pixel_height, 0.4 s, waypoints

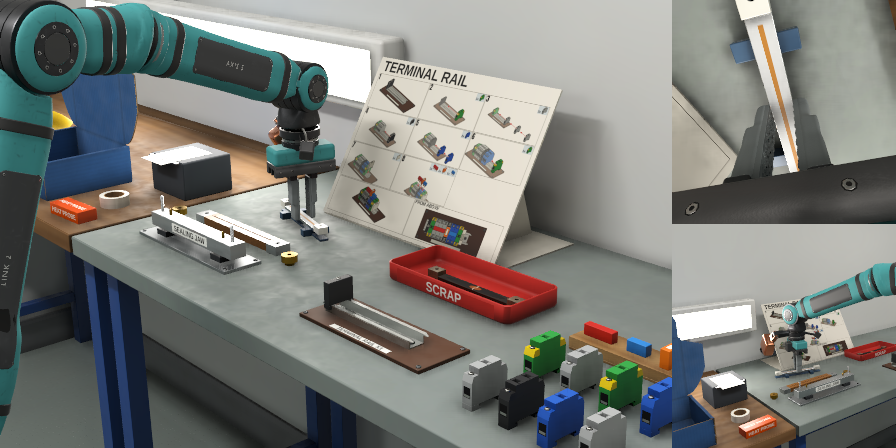R -77 609 1868, 0 100 0, -92 0 -38, 17. Camera 635, -1 32 95, 100 3 0

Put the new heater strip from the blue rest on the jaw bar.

R300182078500500500483
